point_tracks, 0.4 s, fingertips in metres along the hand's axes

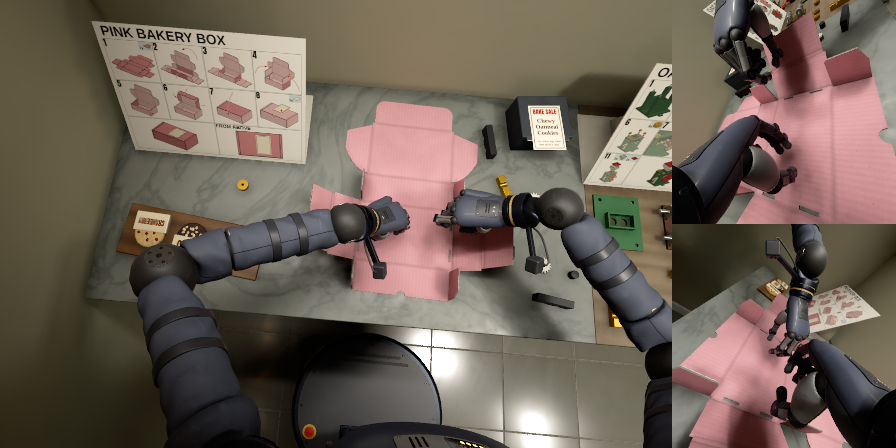R 249 7 882, -16 23 96, -96 -24 -10, 11, tips 18 29 106, 18 66 107, 6 44 74, -10 40 66, -21 39 60. L 115 19 941, -1 27 96, -89 43 -13, 26, tips 15 -27 124, 24 -68 125, 6 -68 125, -10 -41 62, -22 -40 56. Base. Camera 947, 1 -26 -97
0: (479.1, 212.0, 0.767)
1: (458.3, 228.0, 0.884)
2: (444.6, 224.4, 0.881)
3 thumb: (0.018, 0.029, 0.106)
4 index: (0.018, 0.066, 0.107)
5 middle: (0.006, 0.044, 0.074)
6 ring: (-0.010, 0.040, 0.066)
7 little: (-0.021, 0.039, 0.060)
10: (393.6, 216.6, 0.825)
11: (376.8, 235.9, 0.938)
12: (394.7, 227.0, 0.944)
13 thumb: (0.015, -0.027, 0.124)
14 index: (0.024, -0.068, 0.125)
15 middle: (0.006, -0.068, 0.125)
16 ring: (-0.010, -0.041, 0.062)
17 little: (-0.022, -0.040, 0.056)
base: (0.000, 0.000, 0.000)

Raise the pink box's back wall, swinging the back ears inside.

0: (477.1, 183.8, 0.778)
1: (459.8, 202.9, 0.895)
2: (446.0, 199.3, 0.893)
3 thumb: (0.018, 0.028, 0.107)
4 index: (0.017, 0.066, 0.107)
7 little: (-0.022, 0.039, 0.060)
10: (408.7, 231.2, 0.808)
11: (390.9, 251.8, 0.919)
12: (406.8, 237.1, 0.928)
13 thumb: (0.015, -0.024, 0.124)
14 index: (0.024, -0.069, 0.125)
15 middle: (0.006, -0.068, 0.126)
16 ring: (-0.010, -0.040, 0.066)
17 little: (-0.022, -0.040, 0.059)
base: (0.000, 0.000, -0.001)
